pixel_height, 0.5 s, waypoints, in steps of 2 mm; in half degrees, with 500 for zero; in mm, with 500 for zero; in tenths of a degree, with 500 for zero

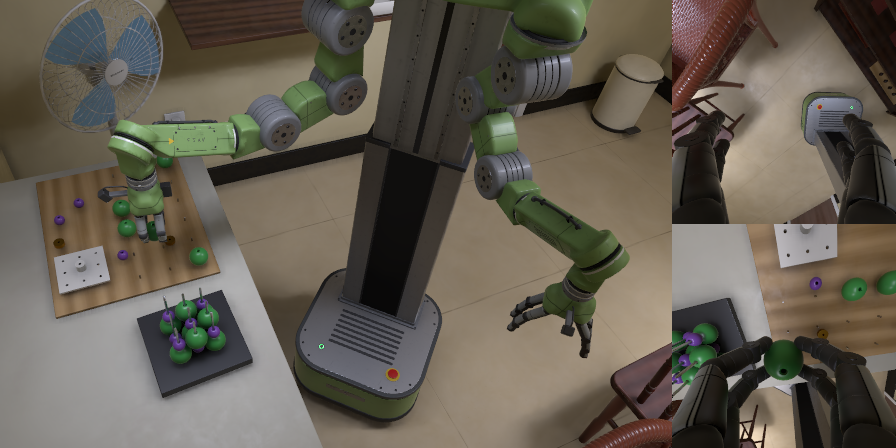R -323 1001 861, 0 100 1, -26 0 96, 23, tips 19 -20 146, 18 19 146, -18 22 146, -18 -21 146. L 524 1005 645, 0 100 0, -93 0 37, 126, tips 18 74 147, 18 -74 147, -18 -74 147, -18 74 147. Base. Camera 1993, 6 74 67, 100 -8 0

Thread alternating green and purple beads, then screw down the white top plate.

R161273506500483499485t499511496i500484494m500483493r500518493 L548332494500500500500 B500500500
